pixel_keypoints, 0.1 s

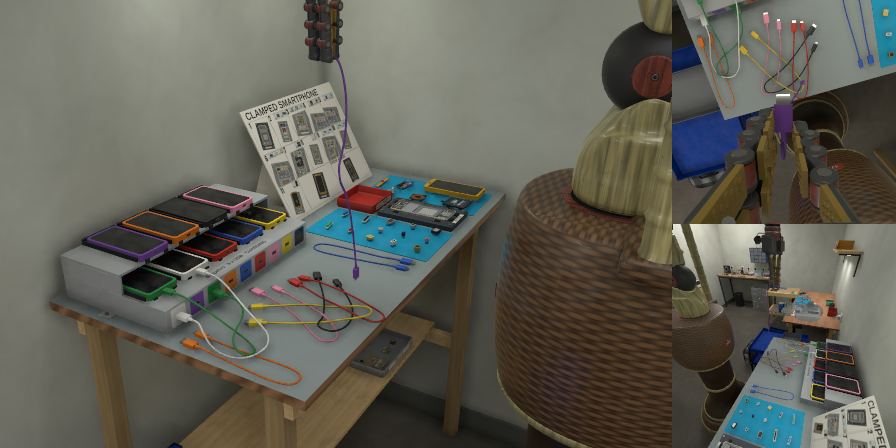R -15 -280 1048, 0 91 41, 69 -30 66, 14. Base. Camera 662, 1 -91 -40

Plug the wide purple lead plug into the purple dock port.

R477132472475247475482245470 B500500500
